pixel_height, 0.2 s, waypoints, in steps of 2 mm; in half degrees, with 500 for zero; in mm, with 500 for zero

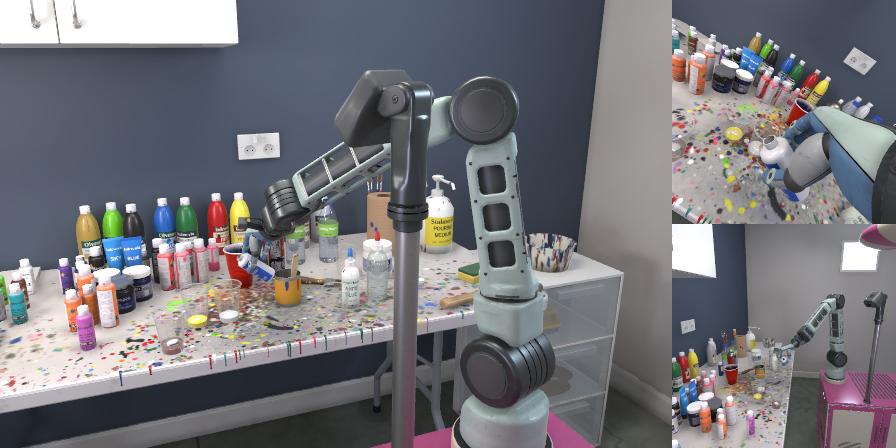R -203 425 1173, -28 96 6, -35 -16 92, 27, tips 14 16 105, 18 54 105, 3 56 105, -11 55 102, -24 50 91. Camera 1358, 0 28 96, 100 1 0

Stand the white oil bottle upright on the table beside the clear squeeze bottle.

R292252470500497514486t500518496i500491498m500494498r500498499l500501500
